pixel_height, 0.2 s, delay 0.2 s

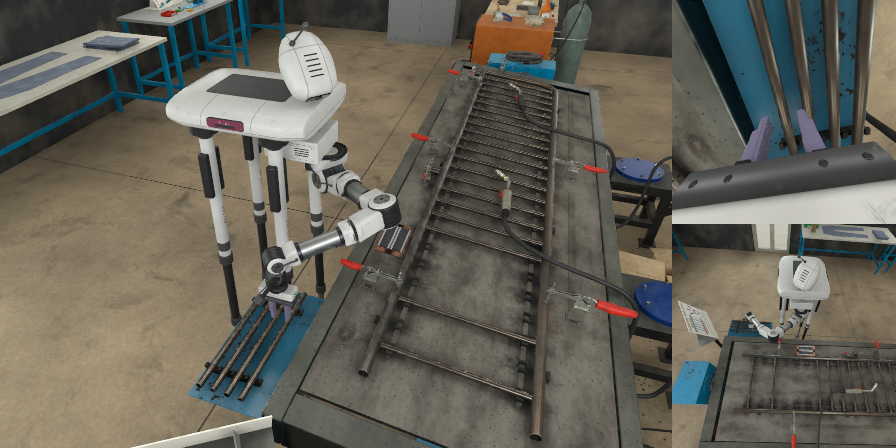R -185 1160 1138, 0 100 1, -94 0 34, 37. Base. Camera 1248, -1 58 81, 100 1 0

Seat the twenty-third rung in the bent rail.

R275337033499501501500 B500500500
